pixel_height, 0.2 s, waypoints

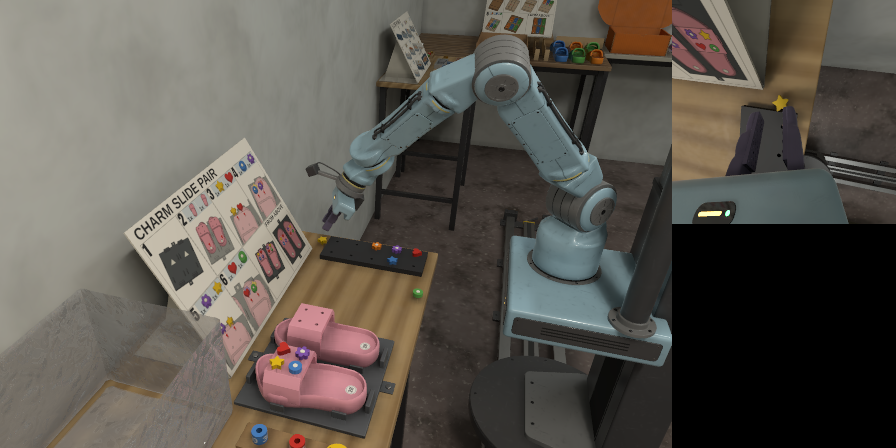R -19 607 1067, -51 86 -2, -2 1 100, 24. Base. Camera 673, 0 50 86, 100 0 0

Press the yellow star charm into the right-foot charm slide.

R327220057500500500500 B500500500
